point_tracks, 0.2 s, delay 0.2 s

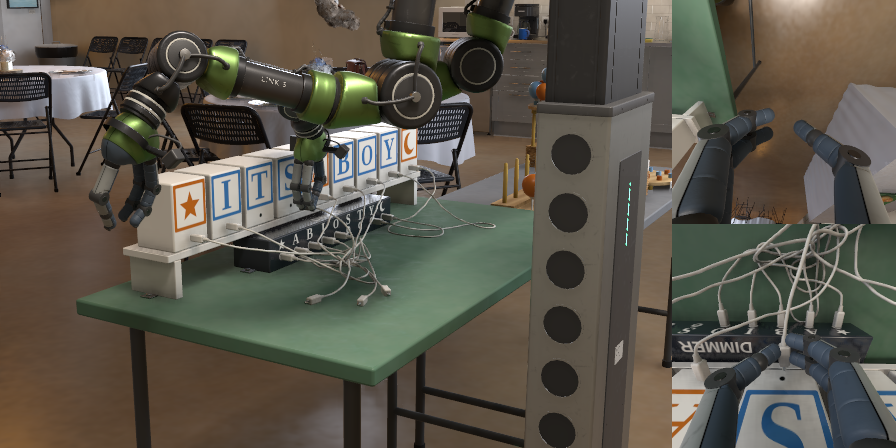R -53 -45 1919, -3 97 26, -44 21 -87, 6, tips 0 -12 144, 12 10 146, -12 12 147. L -307 -11 1346, -21 91 37, -53 21 -82, 21, tips 0 19 146, 12 -19 146, -12 -19 146. Base. Camera 1328, -1 -97 -24
0: (310.5, 142.7, 1.888)
1: (311.8, 199.9, 1.930)
2: (305.9, 202.3, 1.908)
3: (0.000, -0.012, 0.144)
4: (0.012, 0.010, 0.146)
5: (-0.012, 0.012, 0.147)
10: (130.8, 136.3, 1.302)
11: (109.0, 218.3, 1.329)
12: (129.8, 212.5, 1.363)
13: (0.000, 0.019, 0.146)
14: (0.012, -0.019, 0.146)
15: (-0.012, -0.019, 0.146)
base: (0.000, 0.000, 0.000)

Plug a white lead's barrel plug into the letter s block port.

0: (308.0, 143.7, 1.894)
1: (308.5, 200.8, 1.934)
2: (303.9, 202.7, 1.916)
3: (0.000, 0.003, 0.137)
4: (0.012, 0.000, 0.142)
5: (-0.012, -0.001, 0.141)
10: (131.0, 136.3, 1.302)
11: (109.3, 218.3, 1.329)
12: (130.0, 212.4, 1.363)
13: (0.000, 0.020, 0.146)
14: (0.012, -0.019, 0.147)
15: (-0.012, -0.019, 0.147)
